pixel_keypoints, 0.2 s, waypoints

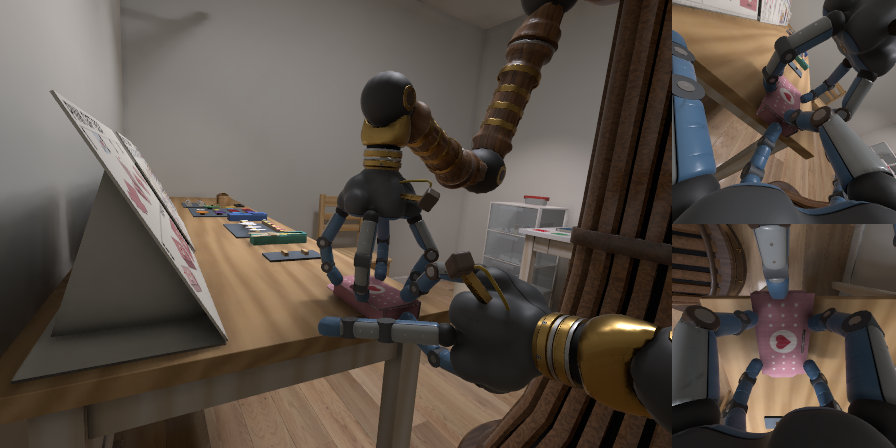R 58 92 533, -7 99 15, -96 -11 27, 98, tips 0 -61 178, 55 3 178, 3 57 178, -57 -7 178. L 107 116 458, -51 2 86, -2 -100 2, 13, tips 0 14 179, 143 0 160, 0 -19 181, -146 0 158. Camera 211, 7 -99 -15

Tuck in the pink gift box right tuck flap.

R542479500566595504505579497t500511498i477497494m497477494r522506494 L671656450586608461585634462i503500498m500510495r500500499
